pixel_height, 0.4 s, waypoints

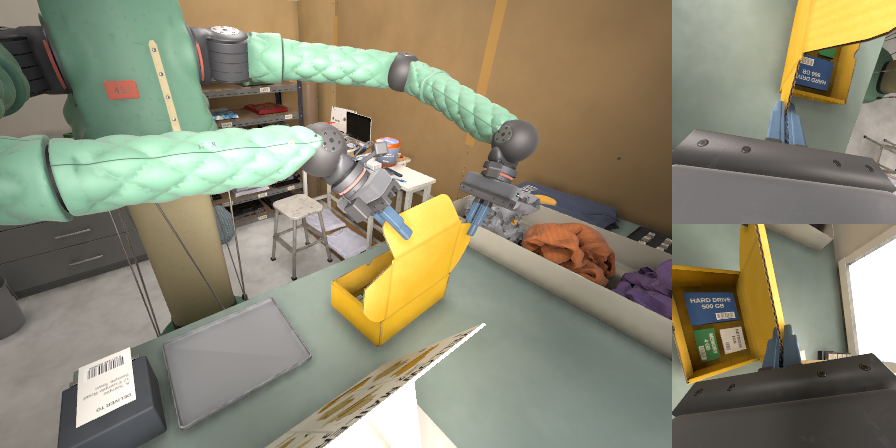R 123 306 479, 71 69 -14, 49 -63 -60, 2. L 305 375 601, -36 89 -27, -63 -2 77, 2. Base. Camera 560, 0 51 86, 100 0 0

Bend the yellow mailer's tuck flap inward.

R397235242461500468498 L468228185501500501498 B500500500
